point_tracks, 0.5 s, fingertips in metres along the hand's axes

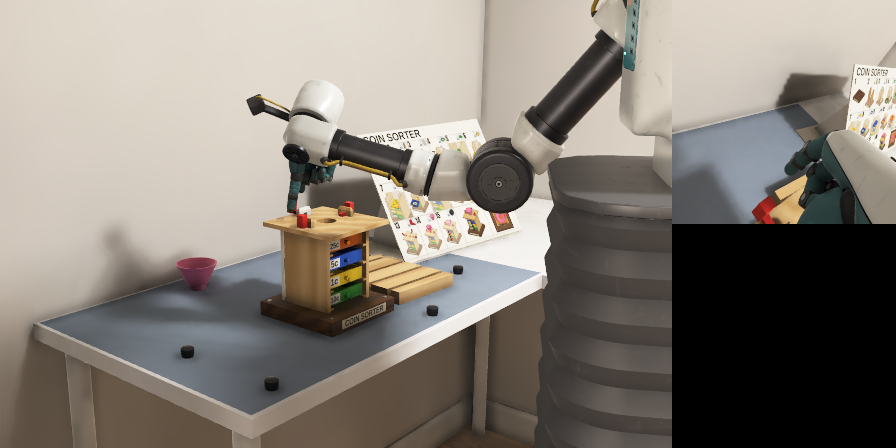R -70 -52 1477, -22 89 40, 15 -37 92, 52, tips 15 1 125, 15 92 125, 7 44 74, -10 40 66, -21 39 60. Base. Camera 516, -1 -97 -24
0: (309.7, 130.8, 1.429)
1: (291.9, 200.6, 1.444)
2: (299.9, 187.0, 1.510)
3 thumb: (0.015, 0.001, 0.125)
4 index: (0.015, 0.092, 0.125)
5 middle: (0.007, 0.044, 0.074)
6 ring: (-0.010, 0.040, 0.066)
7 little: (-0.021, 0.039, 0.060)
base: (0.000, 0.000, 0.000)

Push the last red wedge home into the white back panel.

0: (310.5, 130.3, 1.429)
1: (297.3, 201.2, 1.442)
2: (297.6, 186.6, 1.508)
3 thumb: (0.015, 0.002, 0.124)
6 ring: (-0.010, 0.040, 0.065)
7 little: (-0.021, 0.039, 0.059)
